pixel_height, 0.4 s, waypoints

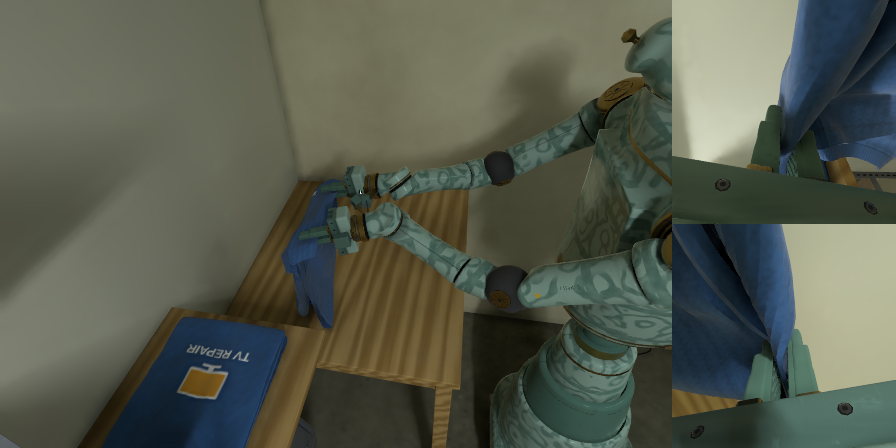R -109 670 935, -95 19 26, -18 -98 5, 8. L -156 666 745, -98 17 5, 17 99 -4, 8. Base. Camera 1042, -8 64 76, 99 12 0

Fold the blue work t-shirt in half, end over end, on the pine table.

R339202335499500498499 L320249340499500497498 B500500500
